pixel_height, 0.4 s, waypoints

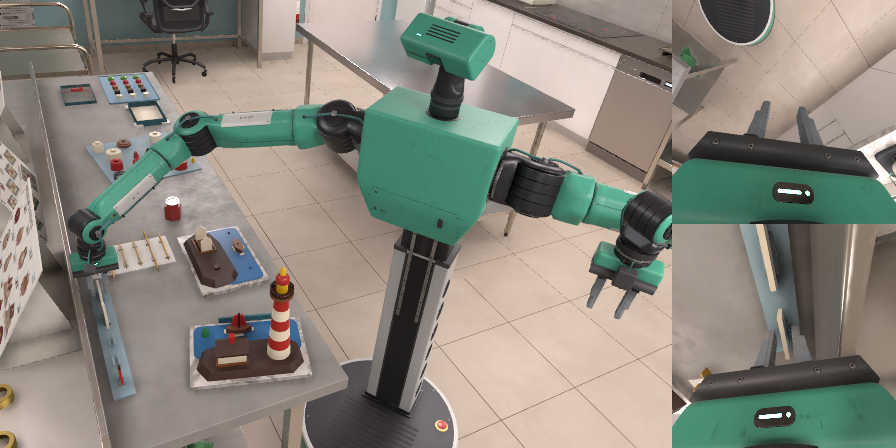R -538 1051 1134, 0 100 -1, -89 0 -46, 23. L 582 674 784, -1 100 1, 88 2 -47, 40. Base. Camera 1085, 6 56 82, 100 -10 0

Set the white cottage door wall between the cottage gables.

R099289033500501499477 L604305411 B500500500
